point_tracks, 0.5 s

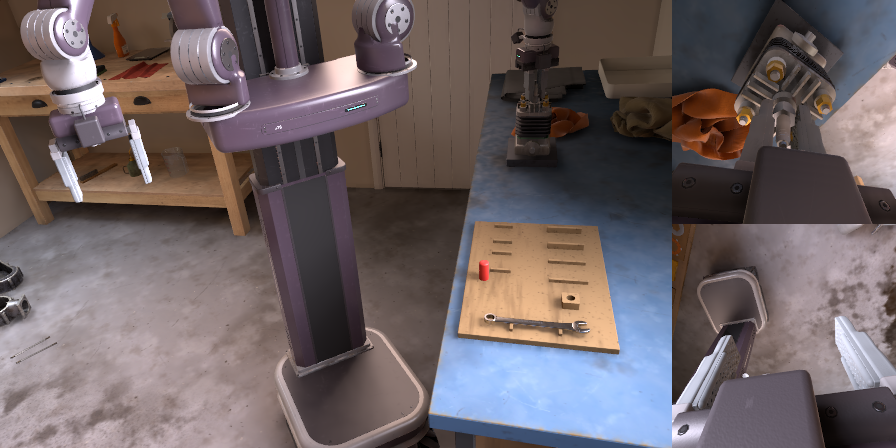R -348 -64 855, 13 85 52, -92 30 -26, 94. L 527 -344 1460, 13 85 51, -98 18 -5, 21. Base. Camera 706, -13 -85 -51
0: (82.5, 107.6, 0.793)
1: (147.8, 171.6, 0.870)
2: (72.4, 191.9, 0.840)
10: (536.7, 47.0, 1.398)
11: (526.4, 94.2, 1.459)
12: (541.5, 91.6, 1.461)
base: (0.000, 0.000, 0.000)

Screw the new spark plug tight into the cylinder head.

0: (82.7, 107.3, 0.793)
1: (147.9, 171.4, 0.869)
2: (72.5, 191.7, 0.840)
10: (536.4, 47.0, 1.399)
11: (530.3, 92.3, 1.467)
12: (537.2, 93.5, 1.453)
